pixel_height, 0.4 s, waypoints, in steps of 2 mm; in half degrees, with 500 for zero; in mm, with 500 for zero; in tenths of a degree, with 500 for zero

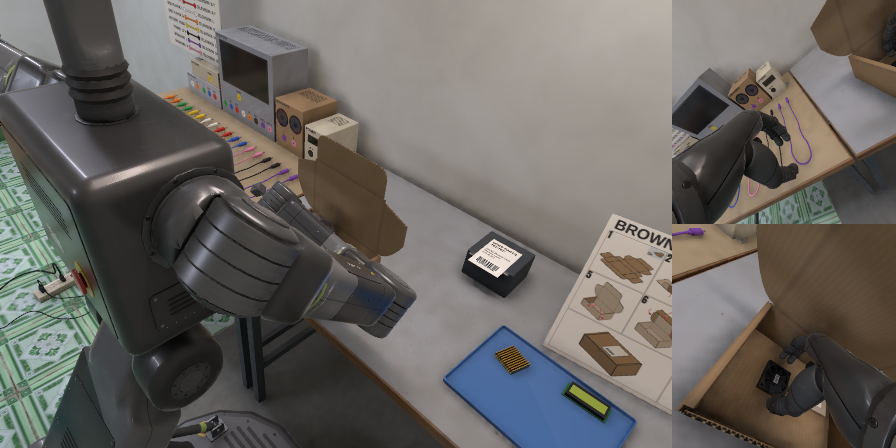R -20 722 820, 0 100 0, 73 0 69, 64, tips 15 7 124, 24 86 126, 6 86 126, -10 41 63, -22 40 58. L -317 628 971, 12 98 12, -71 17 -68, 36, tips 16 -21 124, 23 -72 125, 6 -73 126, -10 -40 66, -21 -39 60. Base. Camera 1555, 3 61 79, 100 -6 0

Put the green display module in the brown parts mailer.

R318228460500508500499t500500500i500500500m500500500r500500502l501500501 L197177464500500500499t500500500i500500500m500500500r500500500l500500499 B500500500
